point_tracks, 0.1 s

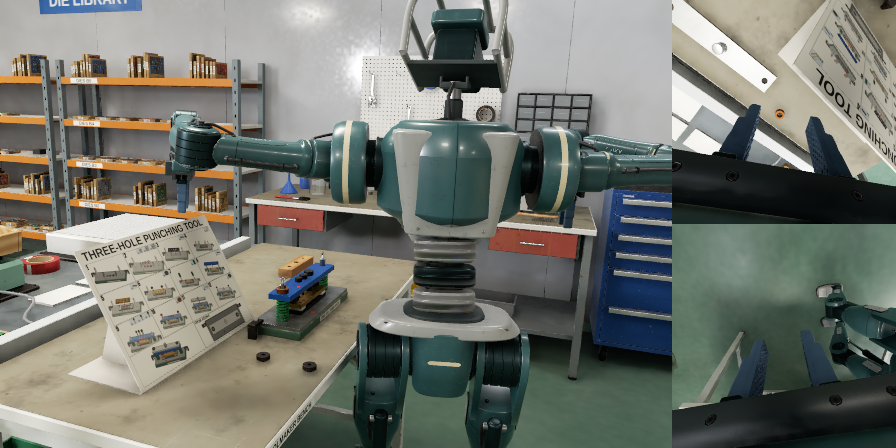R 594 -6 1491, -2 98 21, -12 21 -97, 36. L -389 -46 1466, -8 98 20, 15 21 -97, 49. Base. Camera 561, 2 -98 -21
0: (569.6, 174.8, 1.466)
1: (561.7, 218.7, 1.518)
2: (567.4, 223.1, 1.464)
10: (183.5, 157.7, 1.441)
11: (180.5, 207.3, 1.432)
12: (183.5, 202.3, 1.499)
base: (0.000, 0.000, 0.000)

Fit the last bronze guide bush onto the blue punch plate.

0: (569.6, 174.8, 1.466)
1: (561.7, 218.7, 1.518)
2: (567.5, 223.1, 1.464)
10: (156.4, 160.5, 1.429)
11: (152.9, 210.6, 1.419)
12: (155.7, 205.4, 1.485)
